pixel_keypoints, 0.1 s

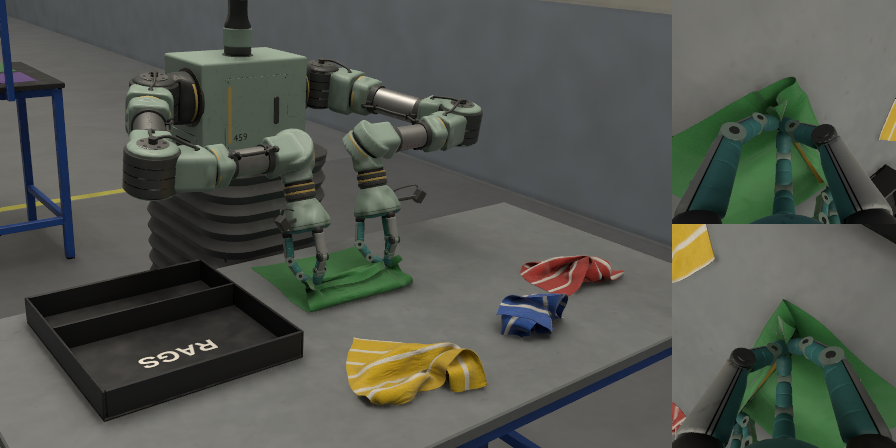R -39 101 1495, 18 98 5, -57 6 82, 2, tips 0 -3 147, 8 8 147, -10 6 143. L 101 71 1596, 18 98 5, 57 -6 -82, 3, tips 0 1 146, 9 -9 146, -12 -7 142. Base. Camera 655, 4 -94 -34

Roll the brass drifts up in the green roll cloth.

R464483505482576500468576513t500526482i469479473m523487484 L536462505551549501539549511t500476483i471521476m521513485 B500500500
